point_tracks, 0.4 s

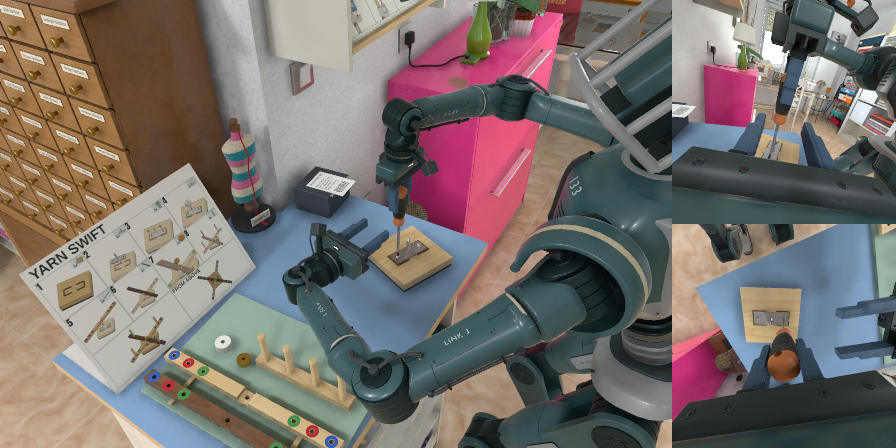R 139 -48 1147, 5 76 65, -66 51 -55, 33. L 79 14 1116, 70 -50 50, 71 42 -57, 50. Base. Camera 909, -6 -77 -64
0: (400.0, 154.6, 1.069)
1: (405.4, 195.1, 1.162)
2: (391.2, 207.0, 1.132)
10: (332.1, 259.8, 1.056)
11: (384.5, 236.6, 1.096)
12: (359.9, 222.6, 1.136)
base: (0.000, 0.000, 0.000)

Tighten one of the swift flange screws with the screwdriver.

0: (398.1, 155.6, 1.071)
1: (402.0, 201.5, 1.148)
2: (392.7, 201.9, 1.149)
10: (331.9, 259.9, 1.055)
11: (384.4, 236.7, 1.096)
12: (359.8, 222.7, 1.136)
